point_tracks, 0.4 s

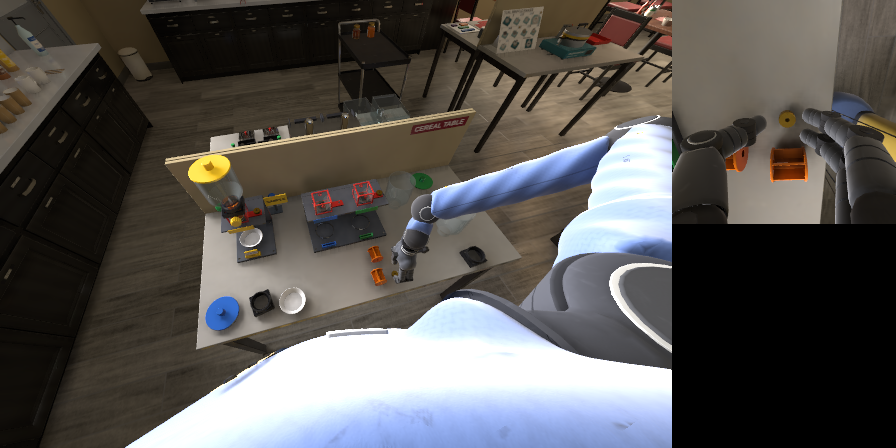R 255 186 929, 0 56 83, 16 82 -55, 46, tips 0 -35 177, 15 33 178, -15 34 178. Base. Head -15 56. Camera 929, 0 -56 -83
0: (403.7, 255.3, 0.829)
1: (394.1, 260.7, 0.947)
2: (398.9, 275.4, 0.911)
3: (0.000, -0.035, 0.177)
4: (0.015, 0.033, 0.178)
5: (-0.015, 0.034, 0.178)
base: (0.000, 0.000, 0.000)
head: (-0.261, 0.977)

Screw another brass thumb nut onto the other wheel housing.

0: (403.1, 255.9, 0.833)
1: (393.6, 261.3, 0.950)
2: (398.3, 275.7, 0.915)
3: (0.000, -0.032, 0.177)
4: (0.015, 0.031, 0.178)
5: (-0.015, 0.032, 0.178)
